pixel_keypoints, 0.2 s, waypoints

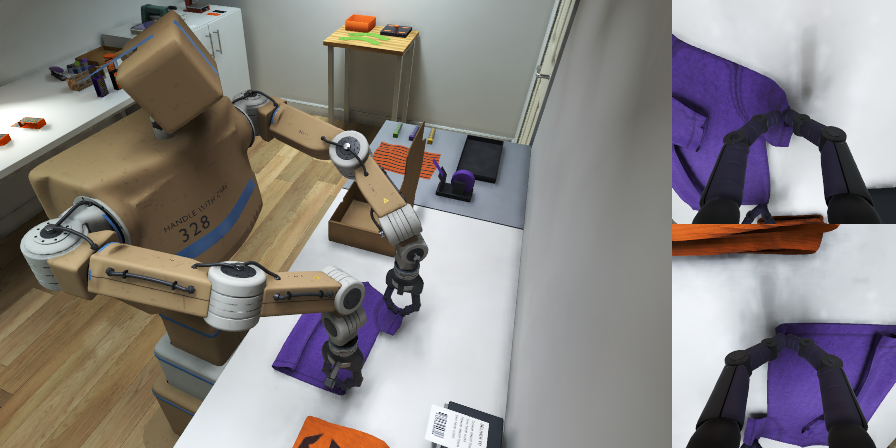R 14 362 999, 0 77 64, -92 -26 31, 0, tips 0 -4 145, 0 6 146. L 166 226 1143, 0 76 65, 91 26 -31, 0, tips 0 7 146, 0 -9 147. Base. Camera 947, 0 -76 -64

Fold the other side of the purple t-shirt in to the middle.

R505689498509738497498731499t500522486i500468479 L566575496564625496557621496t500476486i500535479 B500500500
